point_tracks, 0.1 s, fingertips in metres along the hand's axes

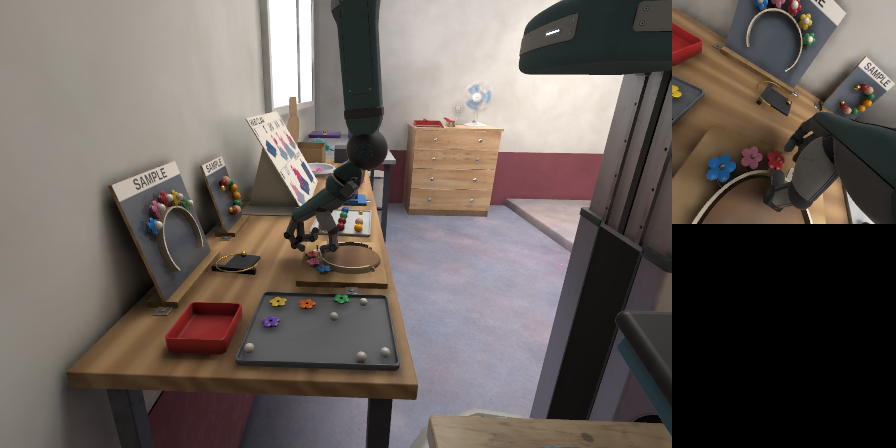R -48 60 742, 3 97 23, -94 -5 34, 19, tips 17 22 107, 17 70 108, 6 43 72. Base. Camera 327, 1 -94 -34
0: (308.9, 194.5, 0.714)
1: (320.7, 253.3, 0.736)
2: (303.1, 251.7, 0.749)
3 thumb: (0.017, 0.022, 0.107)
4 index: (0.017, 0.070, 0.108)
5 middle: (0.006, 0.043, 0.072)
base: (0.000, 0.000, 0.000)

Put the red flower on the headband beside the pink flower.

0: (309.0, 194.8, 0.714)
1: (320.7, 253.5, 0.736)
2: (303.1, 252.0, 0.749)
3 thumb: (0.017, 0.022, 0.106)
5 middle: (0.006, 0.043, 0.074)
